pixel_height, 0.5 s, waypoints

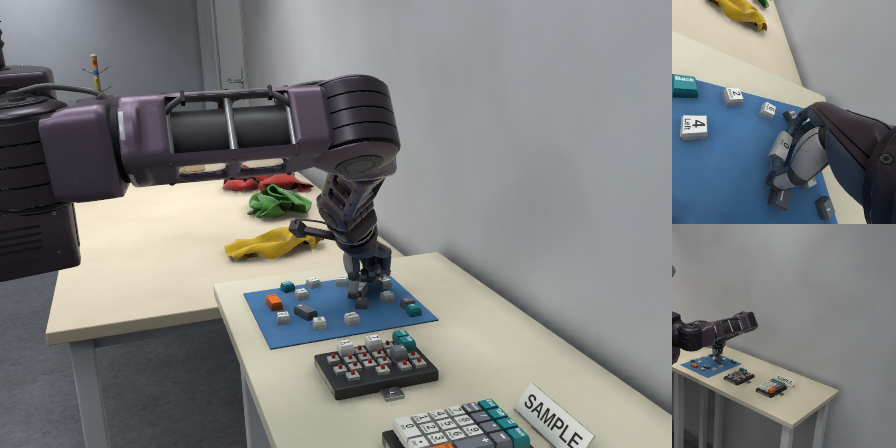R 23 426 1030, 0 100 0, 34 0 94, 21, tips 13 15 90, 14 61 91, 5 37 61, -8 34 55, -18 33 49. Base. Camera 428, -1 29 96, 100 4 0

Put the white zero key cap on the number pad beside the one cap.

R360286012500500500484t501508498i501493498m500500494r500500496l501500497 B500500500
